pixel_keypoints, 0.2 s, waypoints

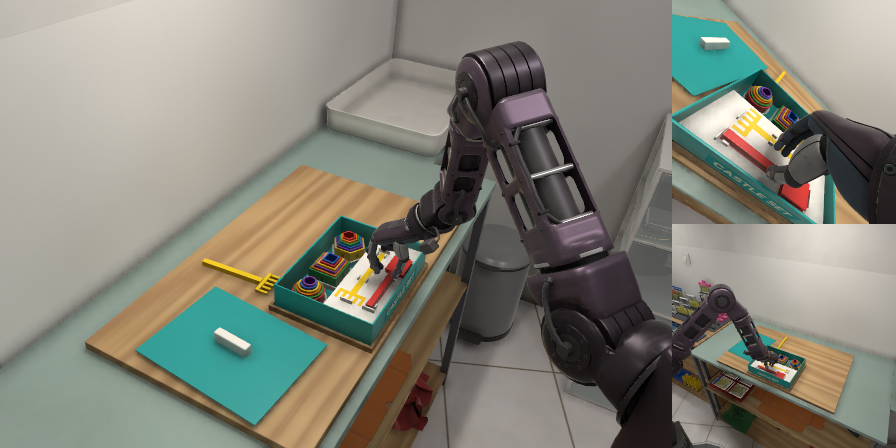R 91 82 1056, -4 81 58, -88 -31 37, 20, tips 13 21 105, 20 53 106, 5 53 106, -8 35 48, -18 34 43. Base. Camera 773, 5 -81 -58

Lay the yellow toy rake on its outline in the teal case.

R556473491558560492541551490t499504500i500500500m500501500r500498505l500499504
